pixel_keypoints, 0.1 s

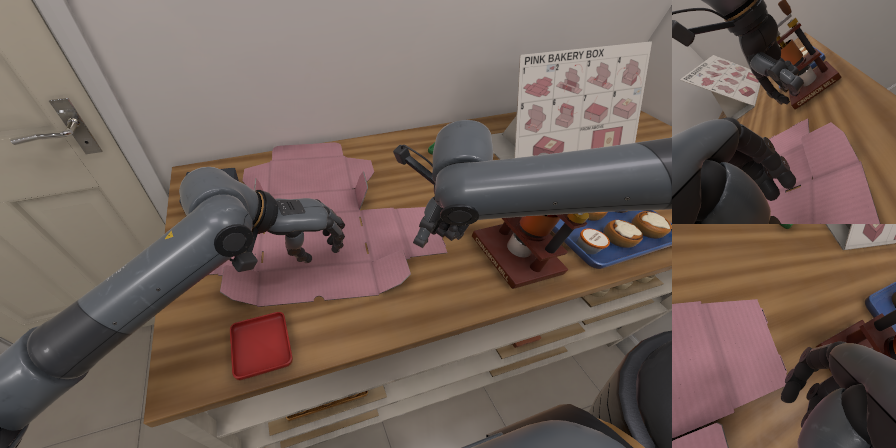R 180 31 601, -26 80 54, 70 -22 68, 27, tips 17 16 107, 27 76 109, 6 44 75, -13 40 67. L -29 47 572, 19 60 78, -88 45 -13, 37, tips 17 -20 123, 26 -73 125, 6 -73 124, -15 -74 121. Base. Head -17 47. Camera 1419, 0 -68 -73

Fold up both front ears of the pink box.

R613456479578538492592529488t500500500i500500500m500500500r500500500 L427482494441552497467533490t500500500i500500500m500500500r500500500 E500500
